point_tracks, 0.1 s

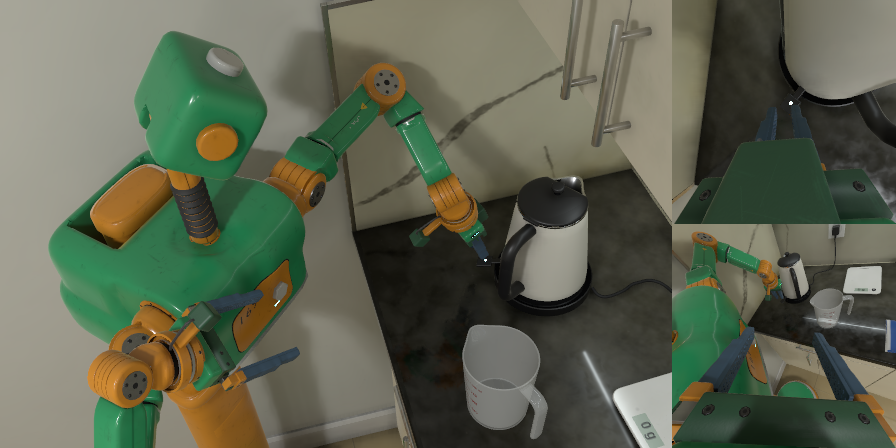R -84 132 1013, 65 -15 75, 54 78 -31, 80. L 268 44 1479, 37 42 83, 48 68 -56, 19. Camera 1213, -11 -67 -73
0: (197.5, 350.2, 0.923)
1: (250.2, 293.8, 1.028)
2: (289.9, 357.4, 0.997)
10: (461.7, 219.5, 1.380)
11: (483.0, 253.6, 1.468)
12: (470.9, 239.3, 1.490)

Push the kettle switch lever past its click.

0: (195.8, 350.7, 0.923)
1: (248.8, 294.1, 1.028)
2: (288.5, 357.7, 0.997)
10: (441.9, 203.1, 1.354)
11: (469.1, 247.8, 1.431)
12: (445.1, 218.7, 1.475)
